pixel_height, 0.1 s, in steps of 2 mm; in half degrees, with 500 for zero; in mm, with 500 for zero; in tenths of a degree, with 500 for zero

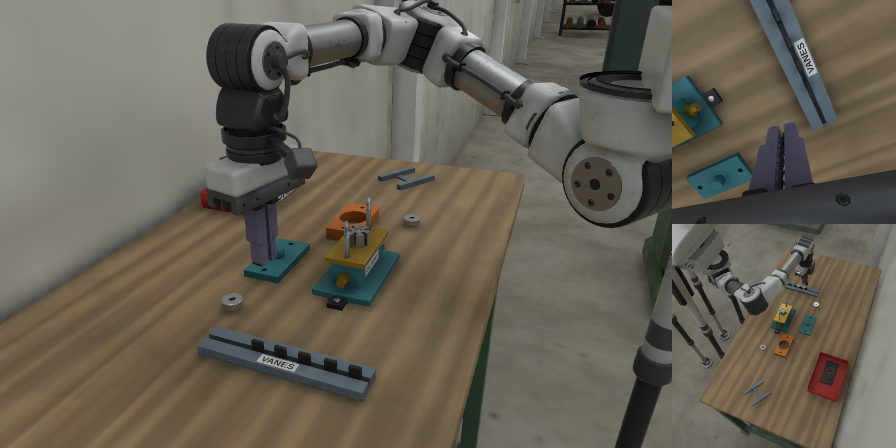R -93 307 568, -1 100 0, -59 0 -80, 4. Base. Camera 1316, -1 43 90, 100 2 0

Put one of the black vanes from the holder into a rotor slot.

R284233508499544500496 B500500500
